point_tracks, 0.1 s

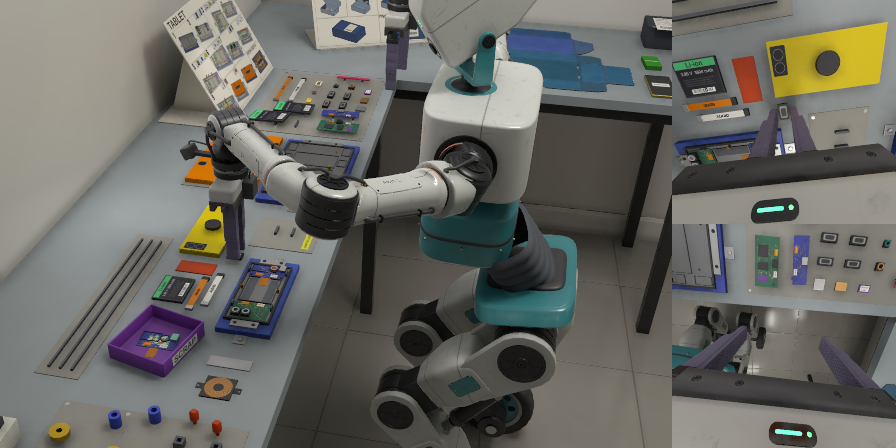R 150 -370 2002, -2 84 54, 26 -51 82, 128. L -193 47 1564, -1 85 53, 20 -52 83, 22. Base. Camera 1726, 2 -84 -54
0: (398.3, 26.2, 1.938)
1: (389.2, 84.7, 1.942)
2: (401.4, 62.9, 2.062)
10: (231.7, 193.5, 1.500)
11: (238.2, 241.3, 1.582)
12: (231.7, 253.2, 1.547)
base: (0.000, 0.000, 0.000)

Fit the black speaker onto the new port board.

0: (398.4, 26.2, 1.938)
1: (389.2, 84.6, 1.942)
2: (401.4, 62.8, 2.063)
10: (231.9, 196.7, 1.504)
11: (238.4, 244.2, 1.586)
12: (231.9, 256.2, 1.551)
